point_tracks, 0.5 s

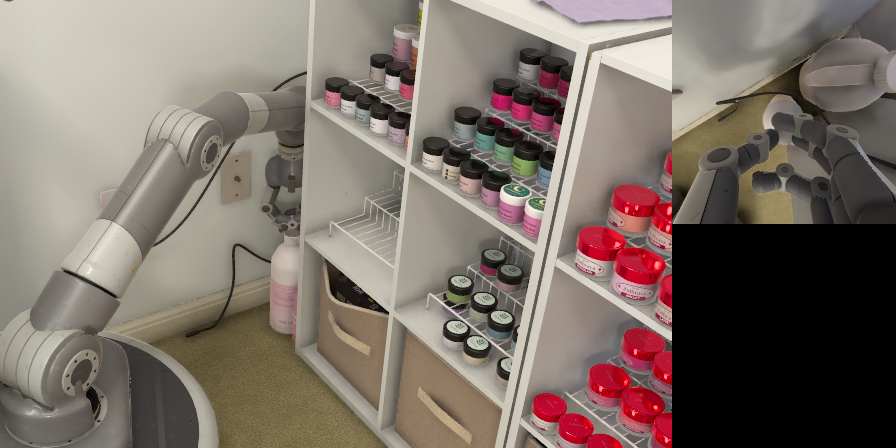R -97 -3 1901, -4 82 58, 100 2 4, 16, tips 0 -19 176, 30 -6 165, 0 21 178, -30 -23 136. Camera 1247, 6 -86 -51
0: (291.1, 175.0, 1.832)
1: (282.3, 221.5, 1.900)
2: (299.0, 221.8, 1.902)
3: (0.000, -0.019, 0.176)
4: (0.030, -0.006, 0.165)
5: (0.000, 0.021, 0.178)
6: (-0.030, -0.023, 0.136)

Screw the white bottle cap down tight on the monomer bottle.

0: (291.9, 175.8, 1.844)
1: (282.3, 225.2, 1.900)
2: (298.2, 223.4, 1.911)
3: (0.000, -0.018, 0.176)
4: (0.030, -0.005, 0.166)
6: (-0.030, -0.023, 0.137)
